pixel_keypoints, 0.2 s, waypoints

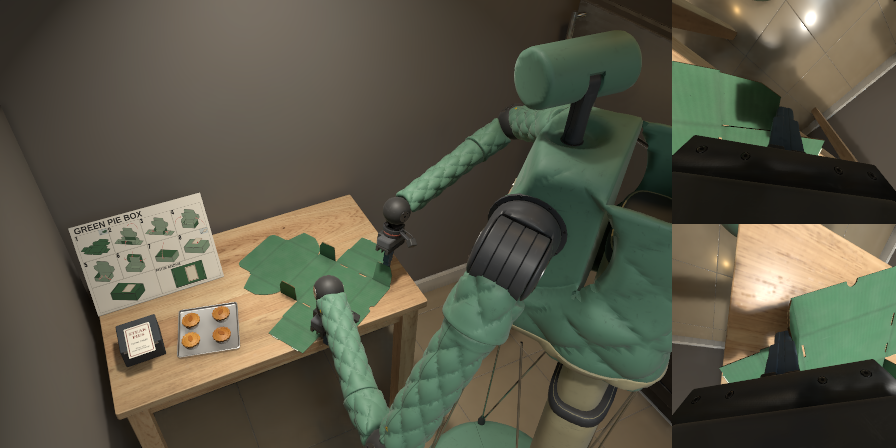R 169 137 1966, -11 86 50, -58 35 -73, 0. L -26 355 1799, -2 80 60, -59 47 -65, 0. Base. Camera 1466, -3 -75 -66

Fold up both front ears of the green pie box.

R552523499546569494541572489 L491630500488675499493666502 B500500500
